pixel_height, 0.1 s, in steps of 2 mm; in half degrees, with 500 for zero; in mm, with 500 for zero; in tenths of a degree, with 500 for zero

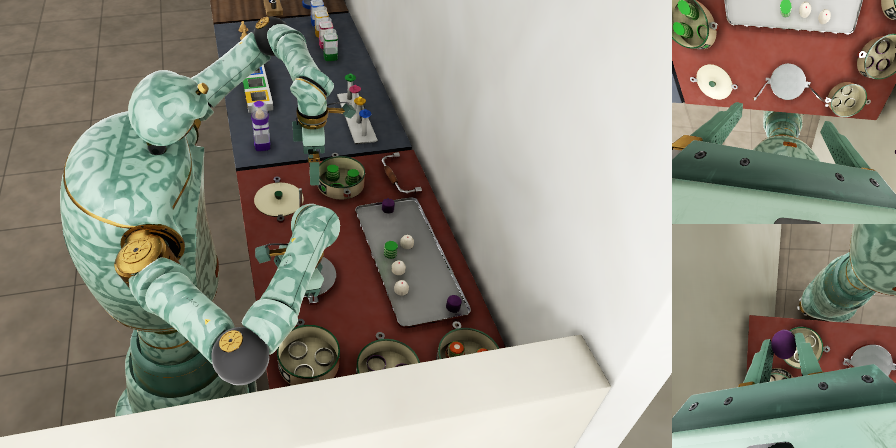R -88 1048 803, -30 94 -17, -49 0 87, 31. L -39 968 1157, 0 100 0, 8 0 -100, 110. Base. Camera 2134, 1 71 70, 100 -2 0

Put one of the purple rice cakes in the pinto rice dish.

R284303543500500500499 L312162583 B500504463
